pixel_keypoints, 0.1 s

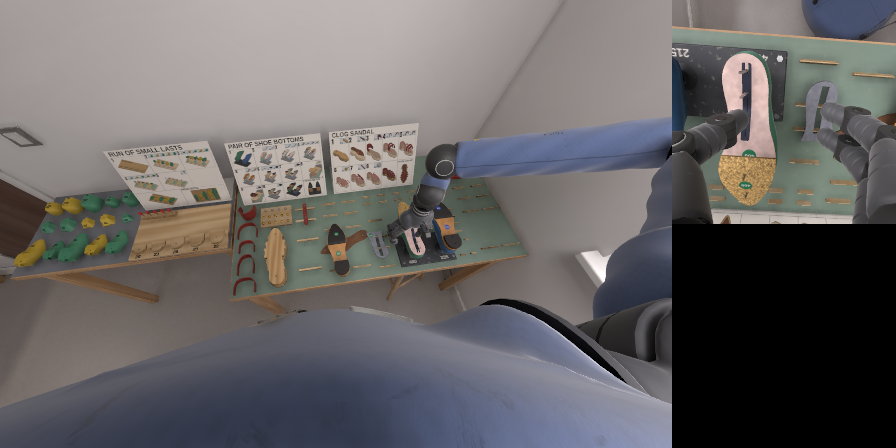R 273 44 869, 1 51 86, -99 14 -7, 75, tips 0 -49 176, 15 48 178, -15 48 178. Base. Camera 943, 0 -49 -87

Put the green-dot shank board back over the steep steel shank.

R567491502572513502546518501t500500500i500500500m500501500 B500500500
